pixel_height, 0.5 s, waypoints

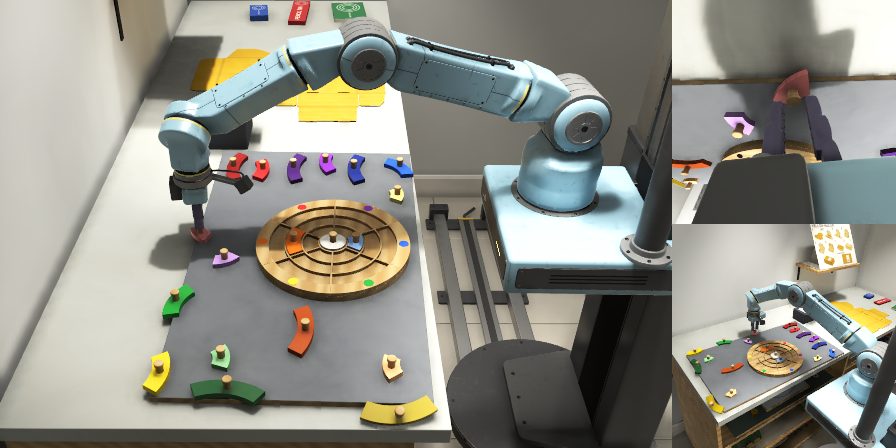R -255 804 1124, 0 100 -1, -16 0 99, 21. Base. Camera 859, 0 58 81, 100 0 0

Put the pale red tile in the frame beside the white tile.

R199226040500500500479
